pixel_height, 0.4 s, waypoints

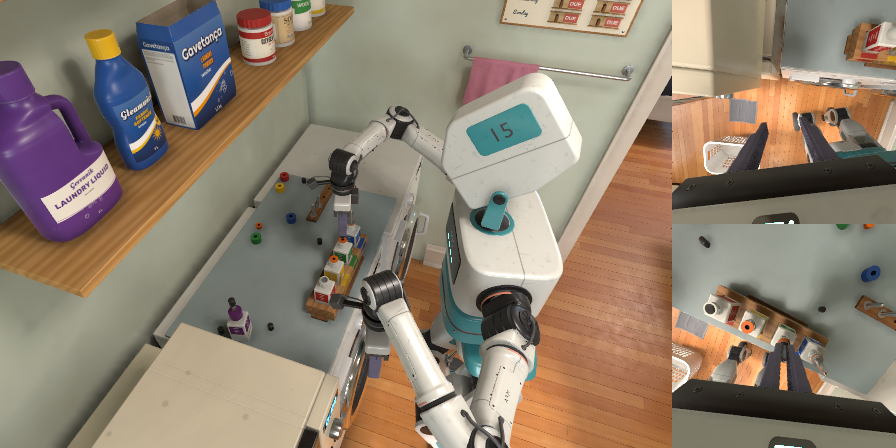R 7 931 901, 0 100 0, 4 0 100, 10. L 73 882 452, 0 100 0, 10 0 100, 60. Base. Camera 1121, -1 71 71, 100 1 0

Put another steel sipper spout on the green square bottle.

R342234169500500500490 L374358239 B500500500
